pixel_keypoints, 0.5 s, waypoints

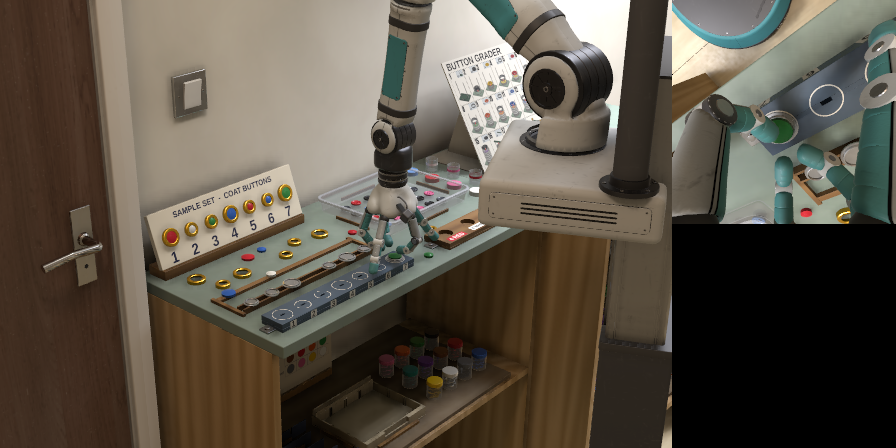R 115 54 2173, 1 92 40, -76 -26 60, 26, tips 0 -21 132, 103 -34 137, 12 17 133, -13 17 133, -103 -33 138. Base. Camera 955, -1 -92 -40

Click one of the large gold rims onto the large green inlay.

R486421561490505553484489565t500492500i505498495m505507500r495507500l490497491 B500500500
